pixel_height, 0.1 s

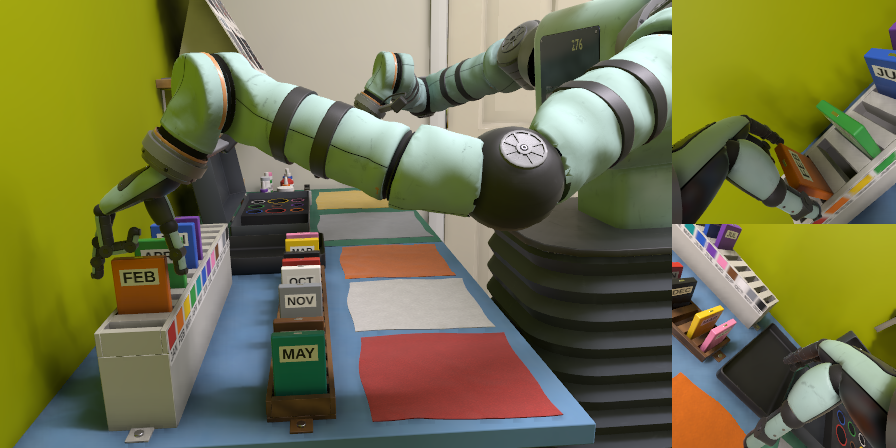R 10 166 1046, 0 100 0, -100 0 -5, 81, tips 13 -10 103, 18 89 104, 3 90 105. L -215 184 559, 0 100 0, 100 0 5, 52, tips 13 4 105, 13 -83 105, 5 -37 60. Base. Camera 345, -1 25 97, 100 3 0

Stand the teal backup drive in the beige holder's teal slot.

R343170179t500500500 L137266161500500500501t500500500i500500500m500500502
